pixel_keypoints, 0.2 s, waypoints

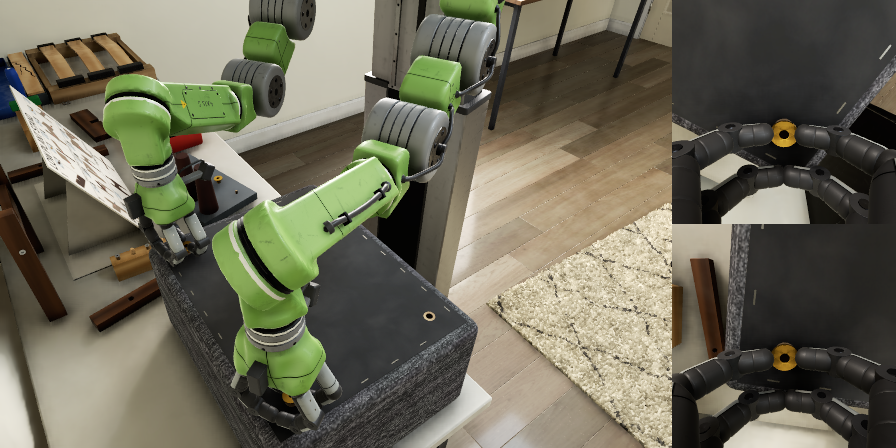R -256 47 803, 0 77 64, 73 44 -53, 15, tips 18 -15 130, 18 16 131, -18 7 130, -18 -5 130. L -60 220 591, 0 77 64, 91 26 -31, 15, tips 18 15 130, 18 -16 131, -18 -6 130, -18 6 130. Base. Camera 744, 0 -77 -64

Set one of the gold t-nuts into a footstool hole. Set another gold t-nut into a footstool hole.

R326453501339538496346546506t500503498i500495498m500496498r500504498 L442682503457779506442769498t500496498i500506497m500506497r500494497 B500500500
